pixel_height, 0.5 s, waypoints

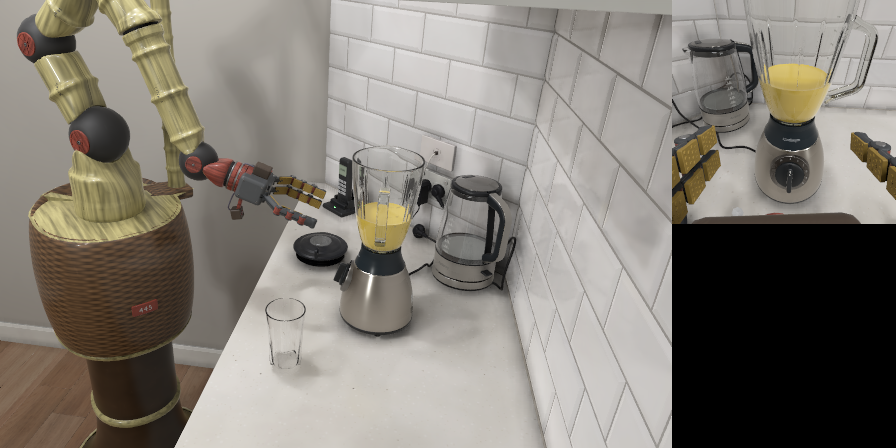R -15 517 1091, 93 34 -10, -8 -7 -99, 132. Camera 763, 2 45 89, 100 -4 0

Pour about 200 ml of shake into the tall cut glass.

R319210256507509490500
